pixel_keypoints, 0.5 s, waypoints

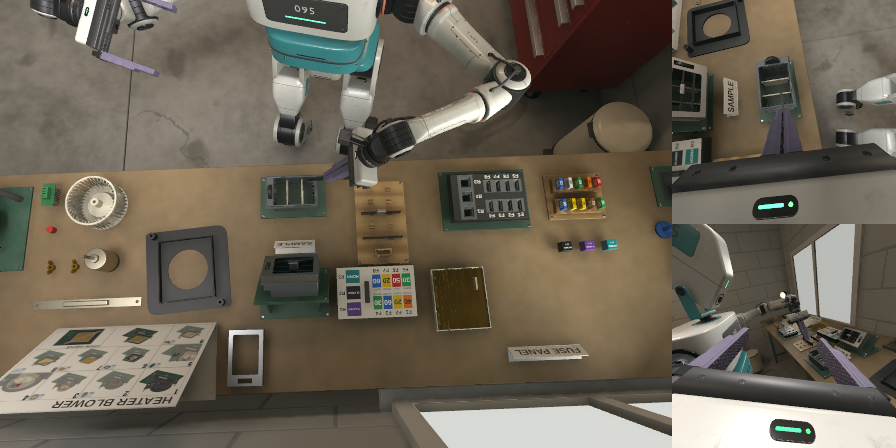R -377 -396 860, 94 34 -1, -33 93 14, 128. L -17 -121 1021, -53 20 82, -4 -98 21, 2. Base. Camera 1095, 0 -21 -98

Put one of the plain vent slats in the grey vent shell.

R273197500 L480405507457425505458432506 B500500500
